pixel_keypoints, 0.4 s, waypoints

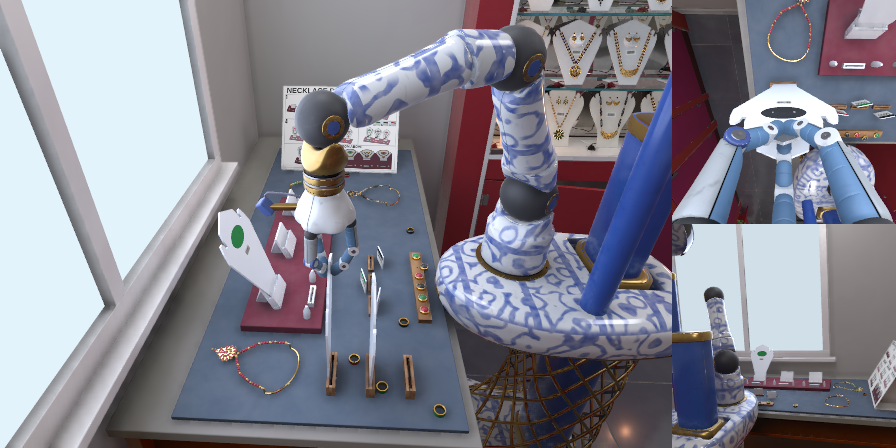R -15 71 719, 1 83 55, 54 -47 70, 1, tips 0 -7 146, 6 3 146, -10 6 146. Base. Camera 1602, -1 -84 -55

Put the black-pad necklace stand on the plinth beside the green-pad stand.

R483414524483514523485507521t500510495i486492491m515491491 B500500500
